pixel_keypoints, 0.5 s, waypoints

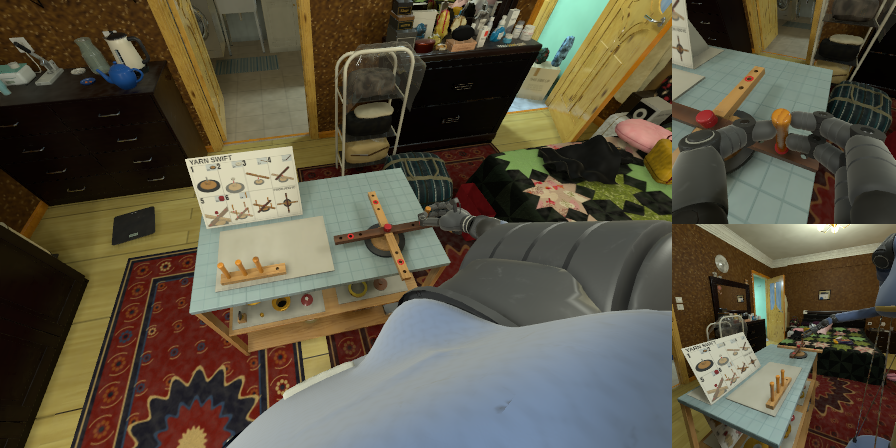R 352 -45 1036, -43 -24 87, 87 -37 33, 11, tips 0 -20 160, 15 15 159, -15 13 160. Base. Head -34 52. Camera 941, 0 -61 -79

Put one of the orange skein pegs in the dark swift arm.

R614492500585484498593478502t500494500i500506500m500507500 B500500500
